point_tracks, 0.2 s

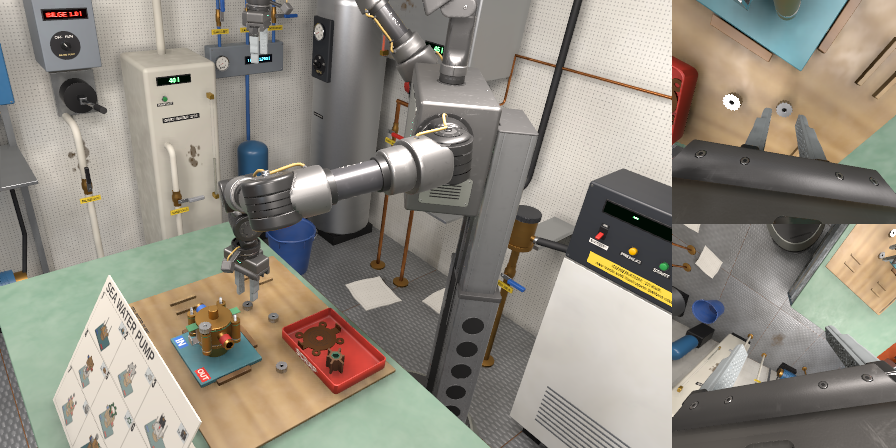R -221 -490 1522, -7 86 51, -9 50 -86, 110. L -225 173 1338, -6 86 51, -82 -33 46, 34. Base. Camera 909, 7 -86 -51
0: (258.1, 8.7, 1.461)
1: (263.1, 48.1, 1.578)
2: (253.4, 58.3, 1.466)
10: (245.2, 252.0, 1.277)
11: (238.3, 287.2, 1.351)
12: (254.3, 295.6, 1.325)
base: (0.000, 0.000, 0.000)

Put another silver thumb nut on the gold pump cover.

0: (258.2, 8.7, 1.461)
1: (263.2, 48.1, 1.578)
2: (253.5, 58.2, 1.466)
10: (245.2, 252.8, 1.278)
11: (238.3, 287.9, 1.352)
12: (254.2, 296.4, 1.327)
